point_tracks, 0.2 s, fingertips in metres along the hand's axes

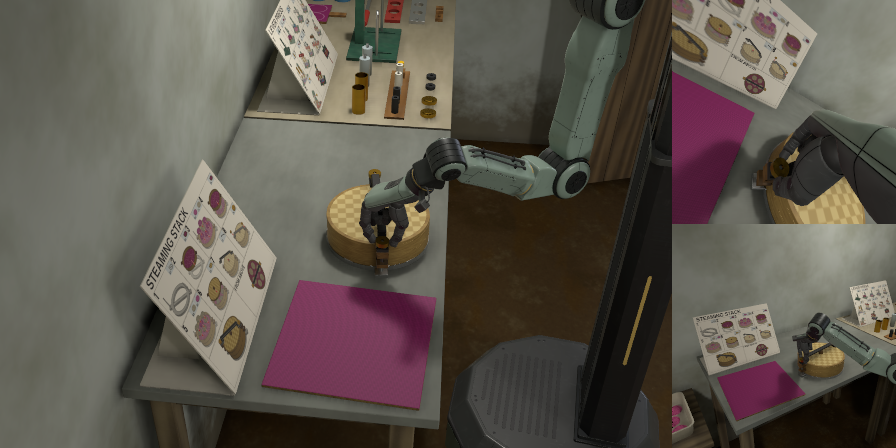R 104 32 1815, 1 80 60, -90 -26 35, 15, tips 14 33 148, 22 80 150, 8 54 76, -14 51 67. Base. Camera 1214, 0 -80 -60
0: (383.5, 193.0, 1.743)
1: (389.2, 239.7, 1.808)
2: (374.6, 235.5, 1.821)
3 thumb: (0.014, 0.033, 0.148)
4 index: (0.022, 0.080, 0.150)
5 middle: (0.008, 0.054, 0.076)
6 ring: (-0.014, 0.051, 0.067)
base: (0.000, 0.000, 0.000)

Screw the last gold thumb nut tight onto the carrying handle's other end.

0: (383.6, 192.9, 1.742)
1: (389.7, 239.3, 1.809)
2: (374.2, 235.6, 1.819)
3 thumb: (0.014, 0.031, 0.148)
4 index: (0.021, 0.081, 0.150)
5 middle: (0.008, 0.053, 0.076)
6 ring: (-0.014, 0.051, 0.068)
